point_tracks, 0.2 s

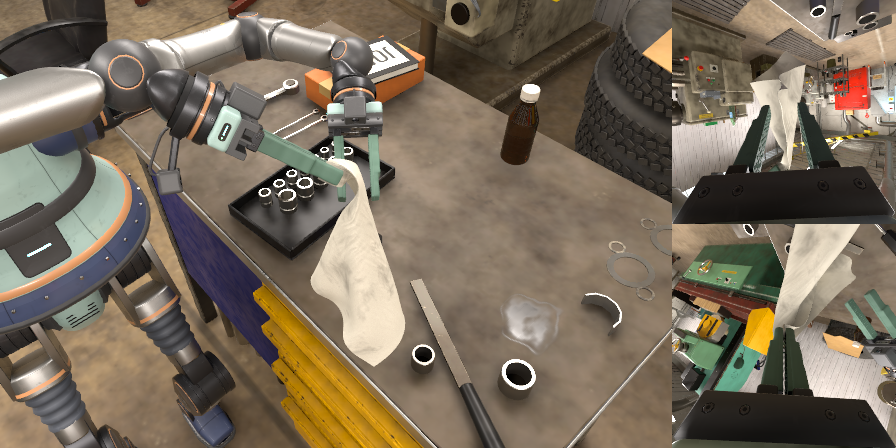R -7 -57 623, 85 37 37, -21 -40 89, 2. L 32 -46 803, 3 94 -35, 100 -4 -2, 36. Camera 1651, -4 -68 -73
0: (229.0, 124.2, 0.579)
1: (330.5, 174.4, 0.614)
2: (326.5, 168.2, 0.633)
10: (353.9, 117.9, 0.845)
11: (376.8, 190.1, 0.802)
12: (338.0, 191.6, 0.803)

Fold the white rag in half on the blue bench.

0: (228.9, 124.2, 0.579)
1: (330.4, 174.2, 0.614)
2: (326.7, 168.4, 0.632)
10: (353.9, 117.8, 0.845)
11: (376.9, 189.8, 0.802)
12: (338.0, 191.4, 0.803)
